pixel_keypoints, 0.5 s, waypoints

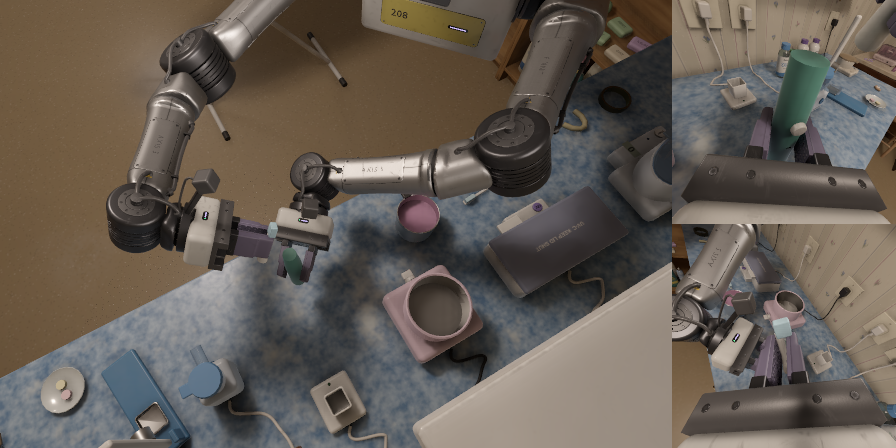R -107 26 635, 94 19 28, 10 64 -76, 10. L -72 83 741, -21 96 -19, -97 -20 10, 28. Base. Camera 851, -2 -38 -92

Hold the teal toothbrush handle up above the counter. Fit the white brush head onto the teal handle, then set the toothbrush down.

R354506520440508471437531484 L478469489451563489462568492 B500500500
